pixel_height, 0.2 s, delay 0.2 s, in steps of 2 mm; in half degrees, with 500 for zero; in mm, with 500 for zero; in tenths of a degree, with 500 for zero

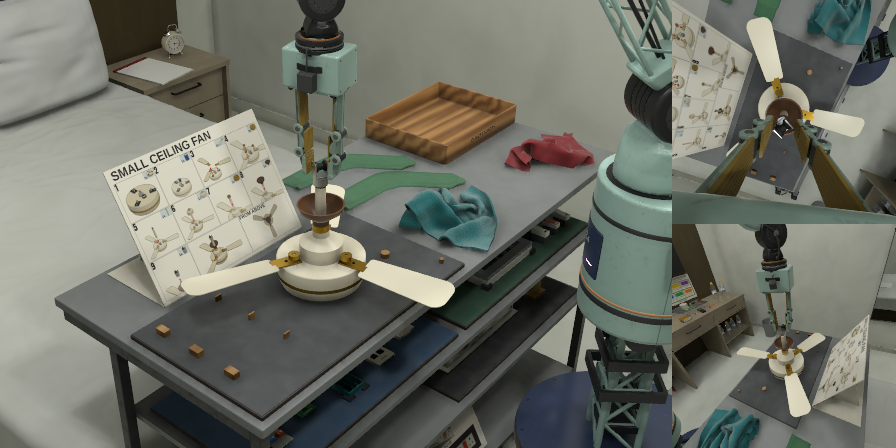R -30 790 1565, 0 100 0, 89 0 -45, 44. Base. Camera 1885, 0 51 86, 100 0 0

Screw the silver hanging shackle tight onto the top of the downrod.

R319162547500426500500 B500500500
